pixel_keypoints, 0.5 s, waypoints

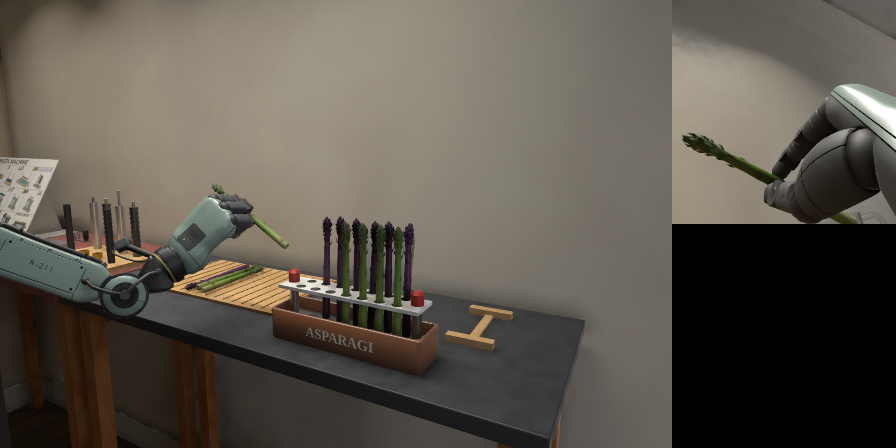R -178 -20 936, 48 -14 87, 53 -74 -41, 0, tips 20 43 149, 22 68 151, 8 53 78, -13 51 69. Base. Camera 354, 0 -98 -18

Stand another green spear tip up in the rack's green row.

R369497427432477401435470391t501507498i501493497m500500500r500500500 B500500500
